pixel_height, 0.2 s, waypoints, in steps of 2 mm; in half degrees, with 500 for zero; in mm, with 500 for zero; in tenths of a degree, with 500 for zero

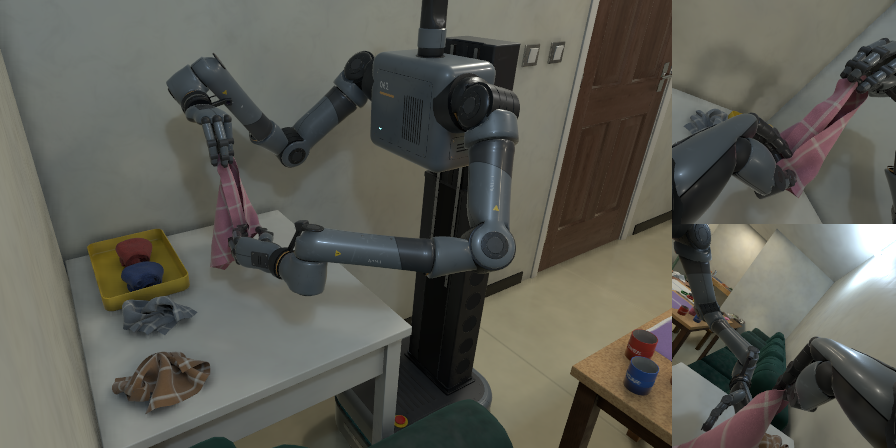R -230 346 982, 25 87 -42, 47 -48 -74, 0, tips 8 47 121, 23 42 122, 6 56 128, -13 48 121. L -189 515 968, -17 8 98, 99 1 17, 15, tips 17 -31 123, 25 -63 125, 6 -62 124, -14 -62 121. Base. Camera 1477, 0 46 89, 100 0 0

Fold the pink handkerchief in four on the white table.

R226158565t513531483i499485492m500480489r500501500 L251229481500499500501t500499500i500500499r500500500 B500500500
